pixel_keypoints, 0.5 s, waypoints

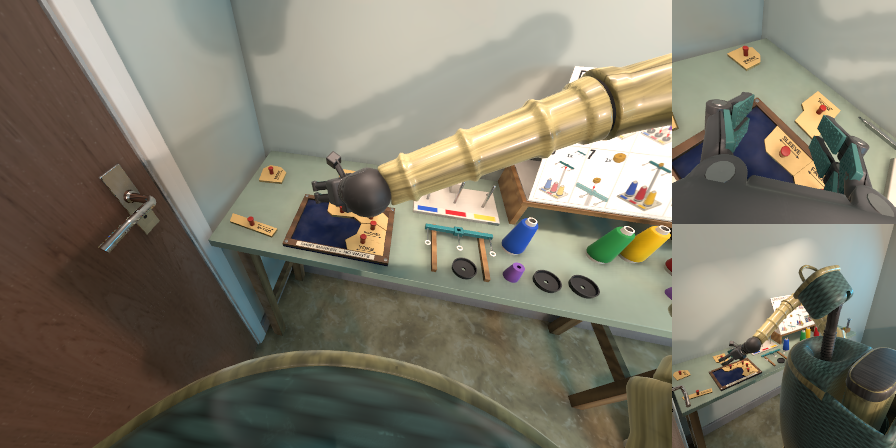R -5 -96 697, -26 -18 95, 94 -25 21, 83. Camera 1360, 0 -67 -74

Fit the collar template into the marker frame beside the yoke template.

R503427506455459440490420509
